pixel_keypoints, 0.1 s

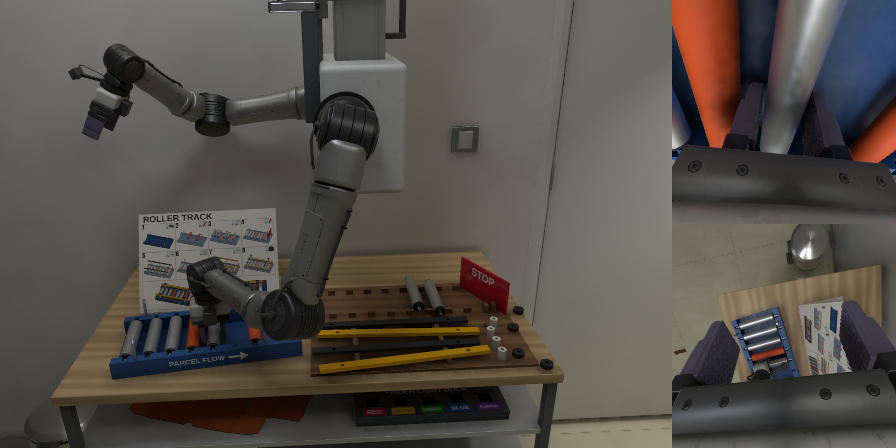R -583 -237 1349, -48 82 31, -3 -37 93, 94. L -310 282 1388, 3 93 37, 99 -9 15, 38. Base. Camera 810, -3 -93 -37

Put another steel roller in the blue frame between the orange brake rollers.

L373602500390662500365666500 B500500500
